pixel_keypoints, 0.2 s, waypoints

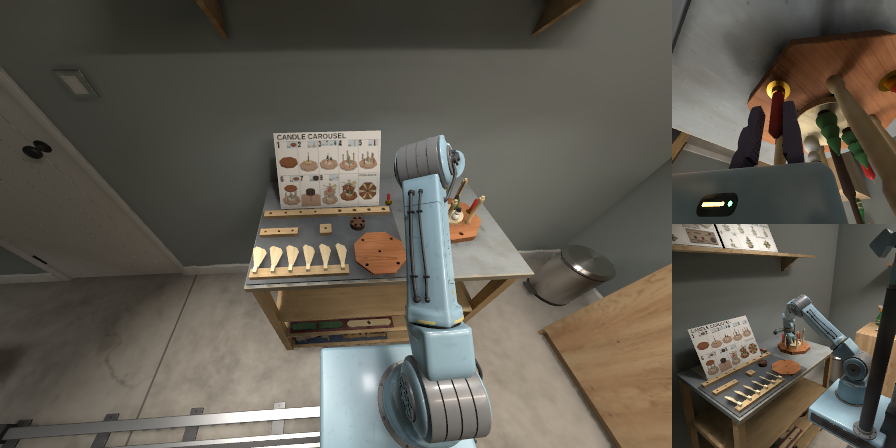R 356 -57 854, 1 68 74, 46 -66 60, 22. Base. Camera 661, 0 -68 -73

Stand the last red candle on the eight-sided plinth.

R606422458594468462597458463 B500500500
